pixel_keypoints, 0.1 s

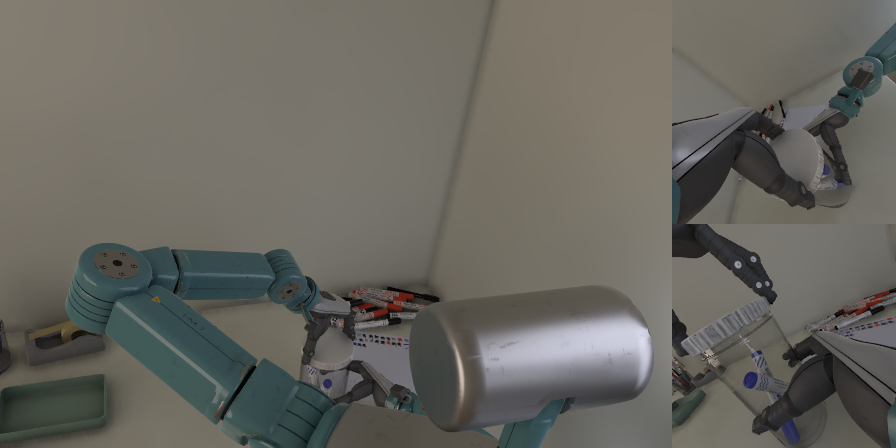R -20 318 1204, -98 19 9, -2 -54 84, 91, tips 15 -8 124, 21 100 126, 4 96 126. L -13 226 1141, -6 86 51, -74 30 -60, 92, tips 15 6 124, 21 -101 126, 4 -100 126. Camera 994, 11 -84 -54

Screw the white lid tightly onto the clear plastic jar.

R549724500489769505489712495t501519503i499489502m500495500 L496604501472698505510665497t500478503i499513503m501508500
